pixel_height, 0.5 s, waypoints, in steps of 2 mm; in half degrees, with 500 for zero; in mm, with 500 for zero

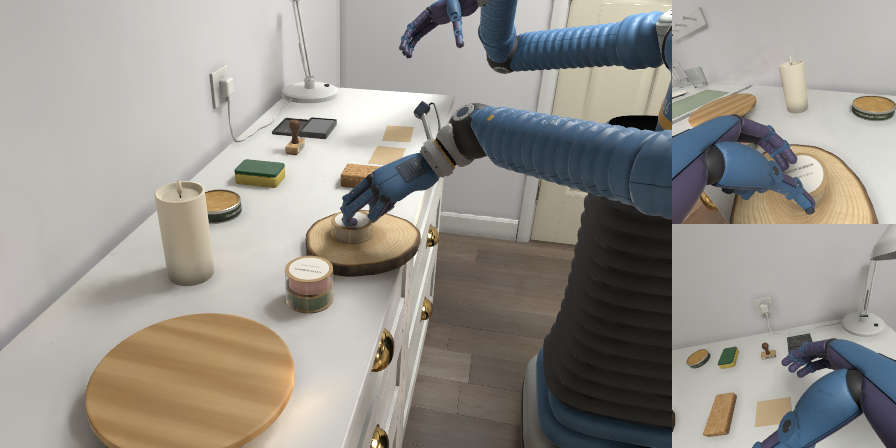R 210 315 1382, -35 63 -69, -79 19 58, 116, tips 15 -27 139, 23 111 142, 6 111 142, -11 111 137. L 43 498 938, -44 83 35, 75 11 66, 41, tips 15 -11 145, 23 -66 142, 7 -67 141, -9 -34 61. Camera 1380, 0 48 88, 100 1 0

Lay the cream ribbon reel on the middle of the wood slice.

R431044533 L371199458502494497563t500529497i501464501m500465502r500502510
